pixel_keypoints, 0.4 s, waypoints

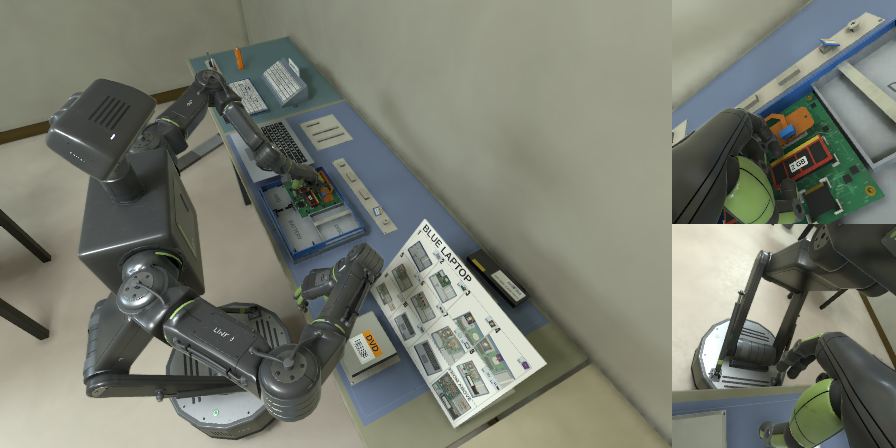R -42 209 919, 2 64 77, -99 -7 8, 56, tips 15 11 124, 24 82 126, 6 83 125, -10 40 66, -22 39 60. L -91 -98 1247, 6 69 72, -90 35 -25, 14, tips 18 -26 107, 17 -67 108, 7 -44 63, -10 -43 56, -22 -41 51. Base. Camera 1737, -2 -64 -77

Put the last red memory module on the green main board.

R480585500499624500467620501t500500500i500501500m500500500r500500499l500500500 L469418507470460508476457505t499497498i501505498m500500500r500501500l501500500 B500500500
